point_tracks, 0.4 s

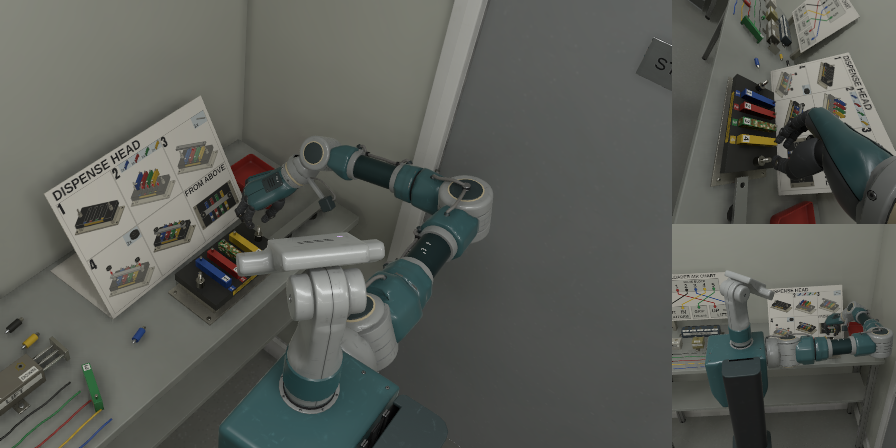R -168 -10 1640, -26 51 82, -90 17 -40, 18, tips 15 30 125, 24 63 126, 6 63 125, -10 40 66, -21 39 60. Base. Camera 1331, 12 -68 -73
0: (267.3, 187.6, 1.541)
1: (265.0, 216.8, 1.647)
2: (248.3, 219.9, 1.632)
3: (0.015, 0.030, 0.125)
4: (0.024, 0.063, 0.126)
5: (0.006, 0.063, 0.125)
6: (-0.010, 0.040, 0.066)
7: (-0.021, 0.039, 0.060)
base: (0.000, 0.000, 0.000)

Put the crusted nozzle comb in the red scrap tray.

0: (257.3, 196.0, 1.523)
1: (250.4, 224.3, 1.627)
2: (235.7, 231.3, 1.605)
6: (-0.010, 0.040, 0.067)
7: (-0.021, 0.038, 0.059)
